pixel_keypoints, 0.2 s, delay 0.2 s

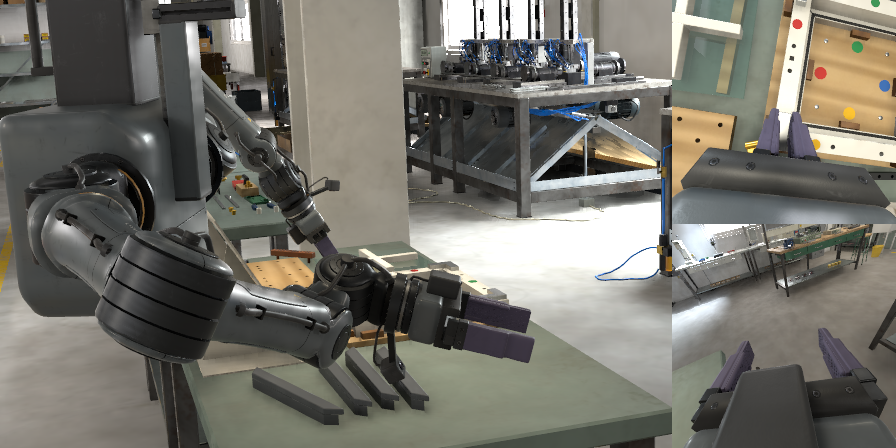R 209 124 1138, 97 23 -10, -15 20 -97, 94. L -2 77 2075, 53 79 29, 25 18 -95, 17. Base. Camera 575, -6 -98 -20

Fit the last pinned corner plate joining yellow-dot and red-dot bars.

R579624500 L467489501499559505497556497 B500500500
